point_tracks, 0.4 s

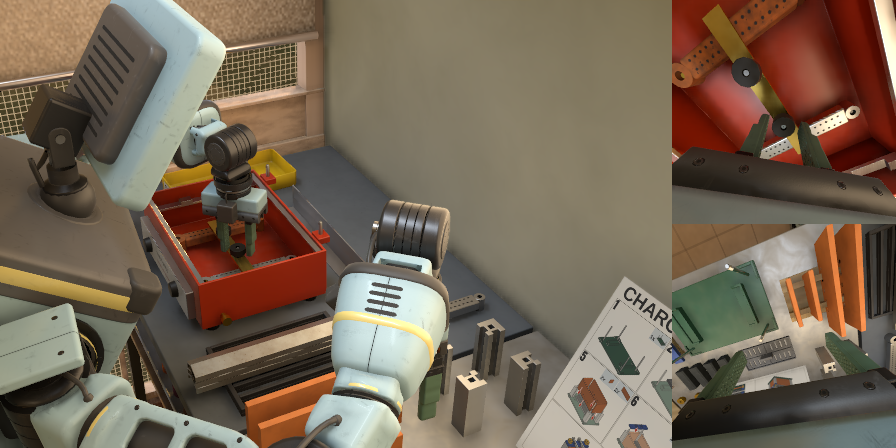R 85 189 1030, 0 85 53, -37 -49 79, 110. L -186 42 1576, 0 85 53, 95 16 -25, 41. Base. Camera 943, 0 -85 -53
0: (408.6, 297.7, 0.966)
1: (427.9, 410.9, 0.978)
2: (381.9, 344.0, 1.081)
10: (232.9, 190.0, 1.513)
11: (251.7, 248.1, 1.568)
12: (222.0, 242.8, 1.583)
base: (0.000, 0.000, 0.000)

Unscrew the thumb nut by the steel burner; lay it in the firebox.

0: (408.6, 297.6, 0.966)
1: (427.9, 410.8, 0.978)
2: (381.9, 343.8, 1.081)
10: (233.0, 190.0, 1.513)
11: (241.1, 253.7, 1.551)
12: (232.6, 237.3, 1.600)
